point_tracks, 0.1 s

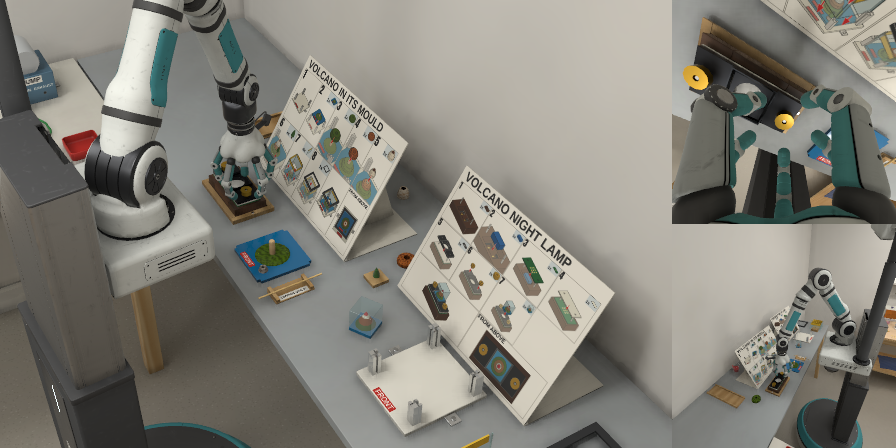R -206 -92 2076, 0 77 64, 11 63 -77, 75, tips 0 -46 146, 43 -14 147, 27 36 147, -27 36 147, -44 -14 147. Base. Camera 2196, 0 -77 -64
0: (241.1, 138.7, 1.999)
1: (243.7, 170.1, 2.112)
2: (245.0, 195.1, 2.040)
3: (0.000, -0.046, 0.146)
4: (0.043, -0.014, 0.147)
5: (0.027, 0.036, 0.147)
6: (-0.027, 0.036, 0.147)
7: (-0.044, -0.014, 0.147)
base: (0.000, 0.000, 0.000)

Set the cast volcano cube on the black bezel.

0: (247.6, 138.7, 1.971)
1: (248.6, 170.7, 2.083)
2: (252.8, 195.9, 2.011)
3: (0.000, -0.045, 0.146)
4: (0.042, -0.014, 0.147)
5: (0.027, 0.037, 0.147)
6: (-0.027, 0.037, 0.147)
7: (-0.043, -0.014, 0.147)
